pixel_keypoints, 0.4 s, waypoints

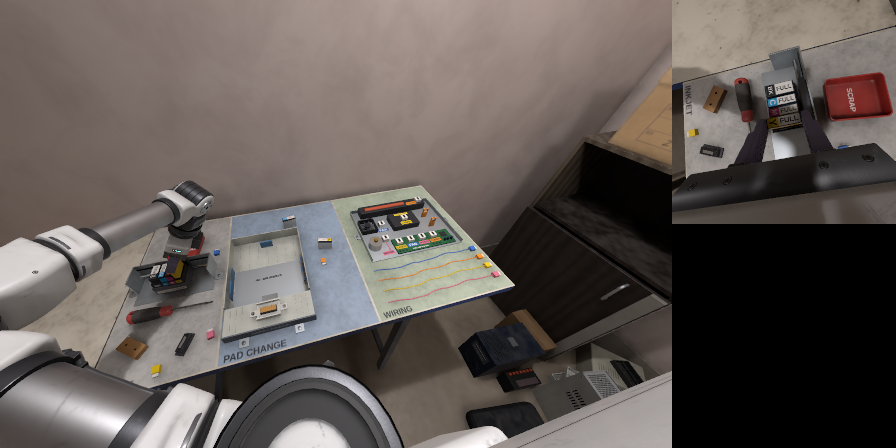R -443 100 612, -54 70 47, -26 -67 70, 47. Base. Camera 606, 0 -72 -70

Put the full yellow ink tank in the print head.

R349511509337568515342543503
